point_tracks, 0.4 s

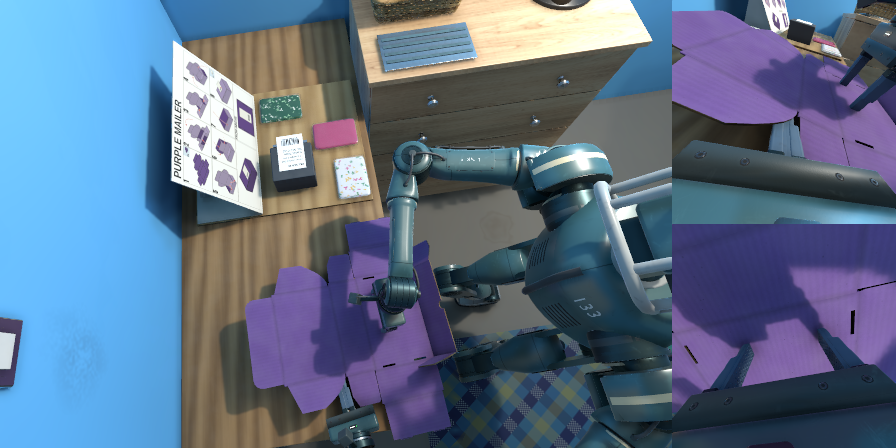R 115 222 1000, -9 38 92, -21 -91 35, 90. L 13 385 940, -26 -73 63, 95 -29 6, 0. Base. Camera 1822, -5 -35 -94
0: (389.5, 300.0, 0.889)
1: (384.9, 330.4, 0.981)
2: (374.2, 288.2, 1.019)
10: (355.1, 434.6, 0.865)
11: (344.4, 380.2, 0.941)
12: (336.5, 382.8, 0.940)
base: (0.000, 0.000, 0.000)

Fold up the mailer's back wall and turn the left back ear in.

0: (389.7, 300.7, 0.897)
1: (385.2, 330.7, 0.989)
2: (374.5, 288.8, 1.027)
10: (355.0, 434.7, 0.865)
11: (344.2, 380.2, 0.941)
12: (336.3, 382.8, 0.939)
